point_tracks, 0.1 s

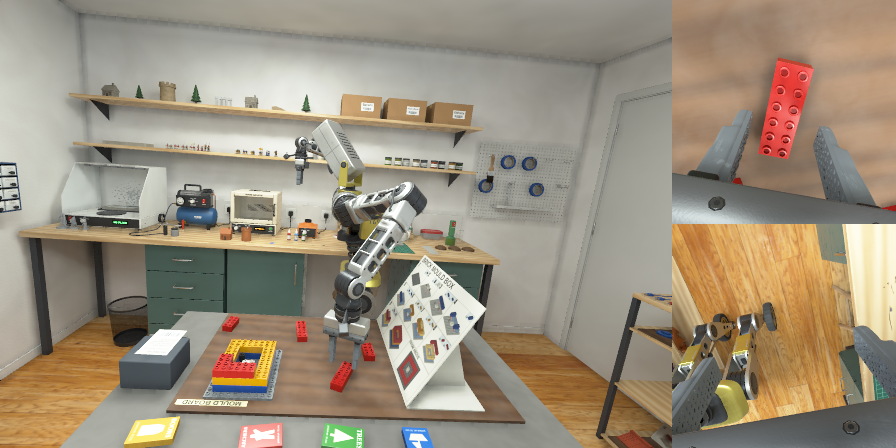R -198 -228 1662, -7 98 18, -1 -18 98, 110. L 20 356 797, -7 98 18, -93 -13 35, 52. Base. Camera 1379, 7 -98 -18
0: (299.8, 158.8, 1.640)
1: (297.3, 181.8, 1.599)
2: (299.9, 180.6, 1.726)
10: (346.2, 316.6, 0.775)
11: (329.9, 355.0, 0.810)
12: (355.7, 363.0, 0.785)
base: (0.000, 0.000, 0.000)

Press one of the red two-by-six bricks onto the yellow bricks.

10: (346.4, 316.8, 0.776)
11: (330.0, 355.2, 0.810)
12: (355.9, 363.3, 0.785)
